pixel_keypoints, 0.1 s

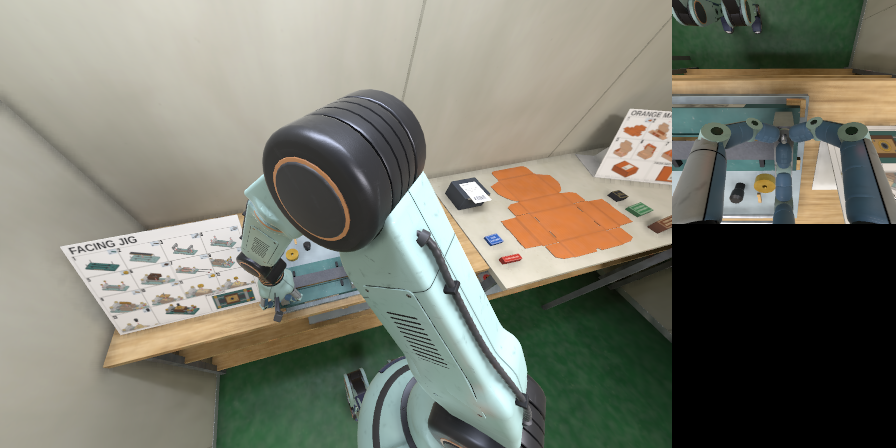R -157 218 670, 0 61 79, -96 -22 16, 13, tips 0 -14 132, 13 7 132, -12 7 133. Base. Camera 734, 0 -61 -79

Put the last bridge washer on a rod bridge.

R438583503450608504444606501t500505497i493497496m506497496 B500500500
